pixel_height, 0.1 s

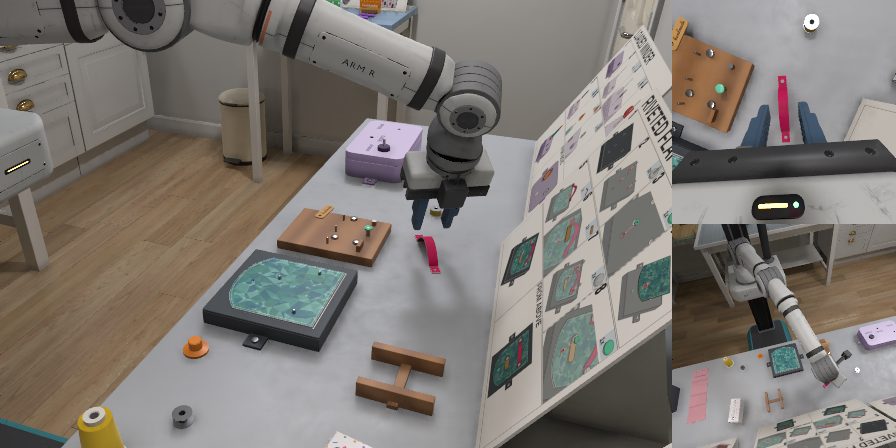R 147 412 746, -5 92 38, 99 0 14, 34. Camera 472, 1 49 87, 100 -2 0

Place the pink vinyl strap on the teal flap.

R431218060500500500500
